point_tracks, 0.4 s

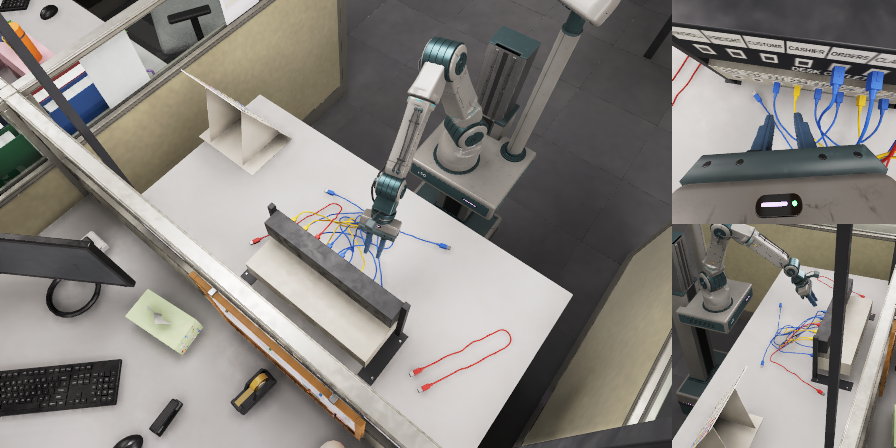R 109 80 1370, -17 80 57, -90 -36 24, 28. Base. Camera 1431, -4 -48 -88
0: (380.9, 217.1, 1.301)
1: (379.3, 253.2, 1.364)
2: (364.4, 247.1, 1.376)
base: (0.000, 0.000, 0.000)

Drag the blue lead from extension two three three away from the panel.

0: (390.6, 234.7, 1.368)
1: (389.5, 269.6, 1.424)
2: (374.8, 264.5, 1.435)
